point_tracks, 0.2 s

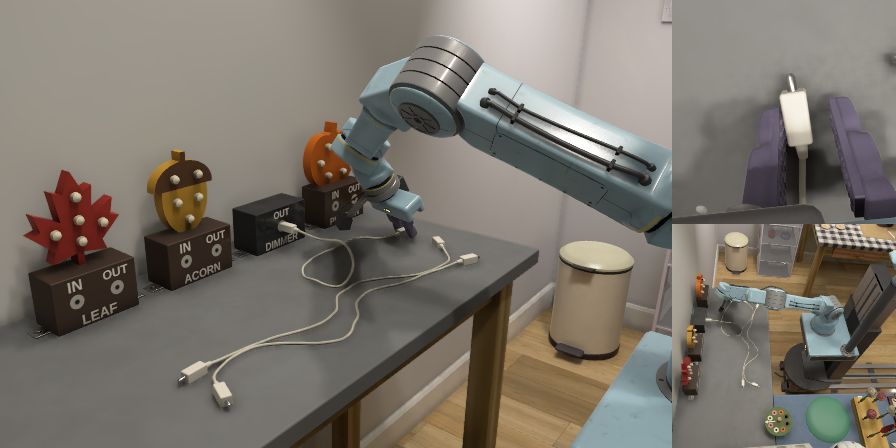R 121 4 1192, 41 72 57, 59 26 -76, 25. Camera 1222, 0 -94 -34
0: (375.4, 177.1, 1.125)
1: (391.4, 222.2, 1.210)
2: (407.3, 228.6, 1.175)

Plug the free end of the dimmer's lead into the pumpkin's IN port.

0: (375.7, 177.7, 1.125)
1: (391.6, 222.7, 1.210)
2: (407.5, 229.1, 1.176)
